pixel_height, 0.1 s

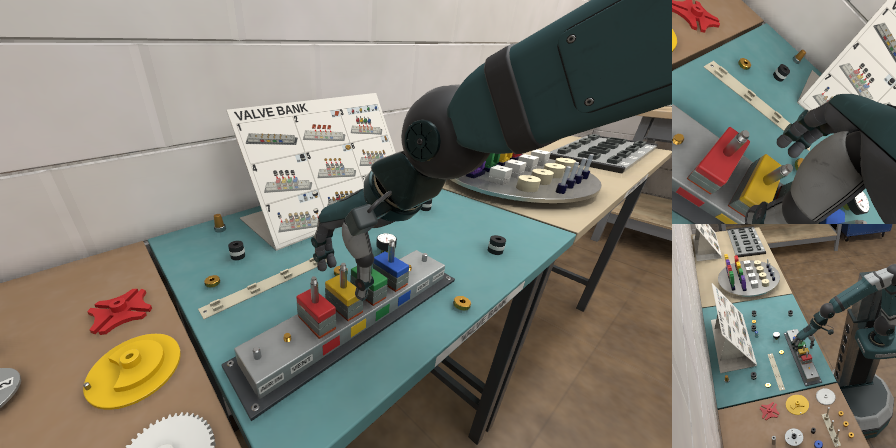R 4 265 347, -5 100 -3, -59 -1 81, 64, tips 15 7 124, 22 86 126, 4 86 126. Base. Camera 360, -1 47 88, 100 2 0

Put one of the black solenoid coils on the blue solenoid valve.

R341254126500500500499t500502500i499500500m500500499 B500500500
